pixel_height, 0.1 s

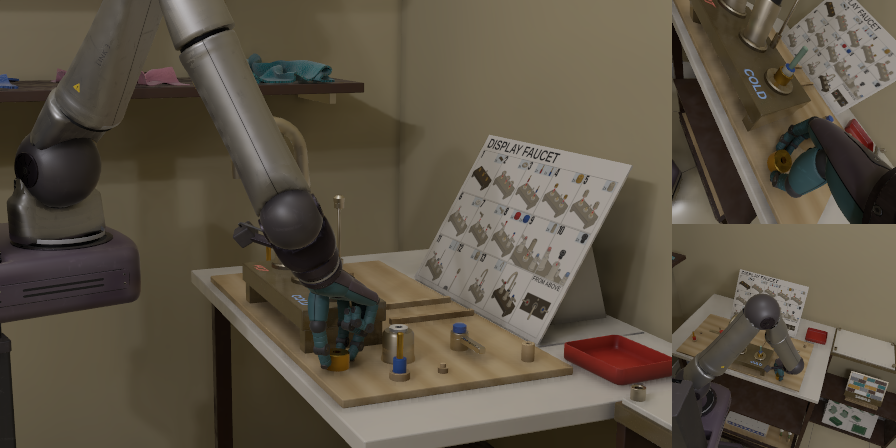R 1 447 1305, 0 100 0, 60 0 80, 30, tips 15 23 125, 25 67 125, 6 69 125, -11 43 56, -22 42 51. Base. Camera 479, 0 20 98, 100 0 0

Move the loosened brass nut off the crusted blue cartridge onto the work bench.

R335352032500500500514t500492500i500510500m500509500r500499502l500499501 B500500500
